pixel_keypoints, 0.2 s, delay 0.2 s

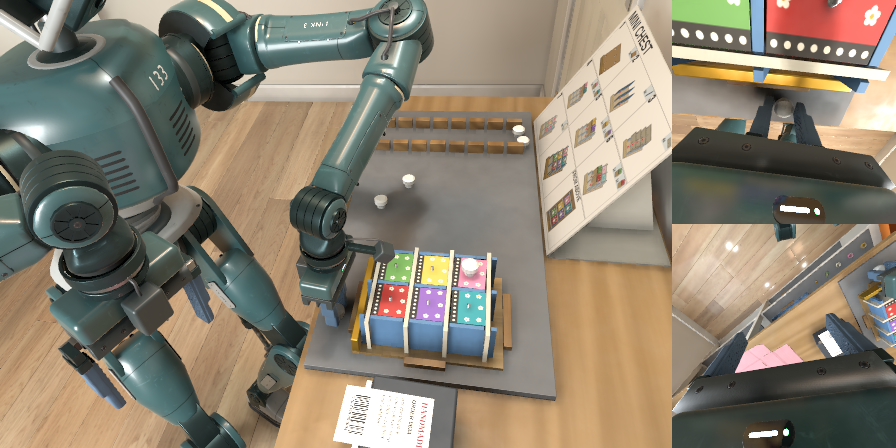R -183 132 551, 11 73 68, 60 -60 54, 110. L 0 137 848, 12 73 68, -33 67 -66, 29. Base. Camera 706, -11 -73 -68

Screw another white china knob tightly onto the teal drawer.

R279574500 L490547498495638503502611493 B500500500
